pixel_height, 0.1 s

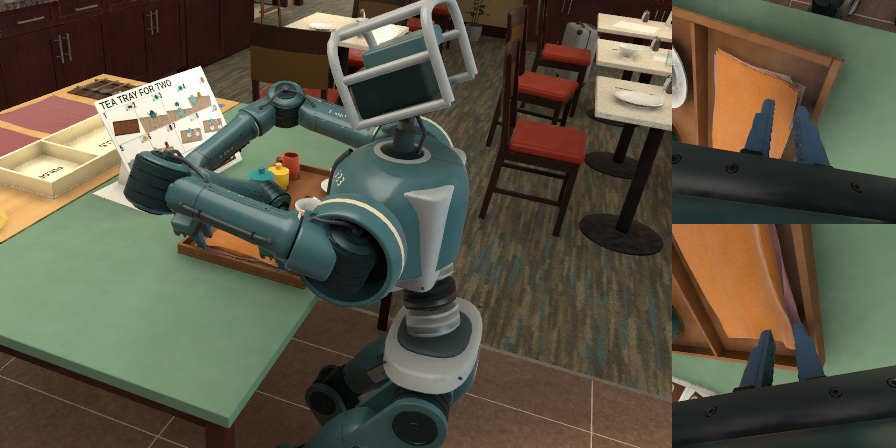R -241 766 1243, 14 91 39, -31 41 -86, 21. L -49 765 1174, 15 91 39, -31 41 -86, 21. Base. Camera 810, 4 49 87, 100 -8 0

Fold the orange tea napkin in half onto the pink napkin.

R201230067497500501500 L283251068497500501502 B500500500
